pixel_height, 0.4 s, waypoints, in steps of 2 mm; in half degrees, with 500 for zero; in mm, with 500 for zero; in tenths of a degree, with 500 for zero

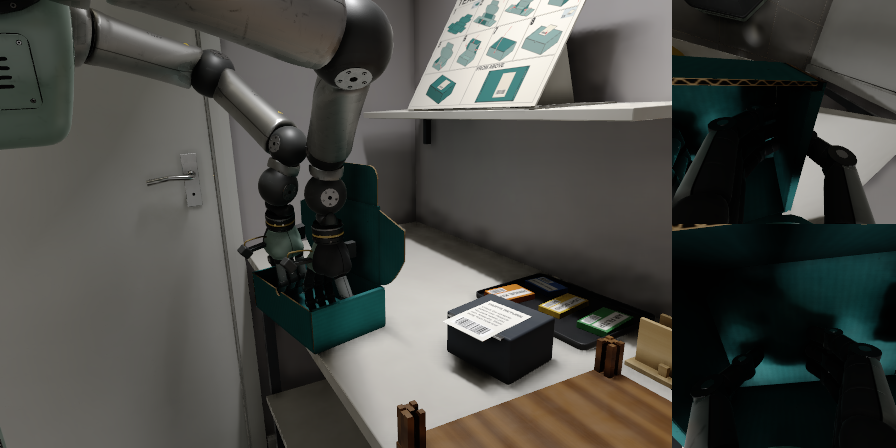R -28 386 786, 0 100 2, -54 -2 84, 48, tips 0 -33 144, 23 34 147, 0 33 147, -23 33 147. L -135 368 901, -7 96 26, -55 -26 80, 5, tips 0 12 144, 23 -11 143, 0 -10 144, -23 -10 145. Base. Camera 1186, -1 26 97, 100 6 0

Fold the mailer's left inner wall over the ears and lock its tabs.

R331304408501499501510t500490502i500495500m500499499r500500500 L285282408500500501495t500479489i500505499m500508497r500510497 B500500500
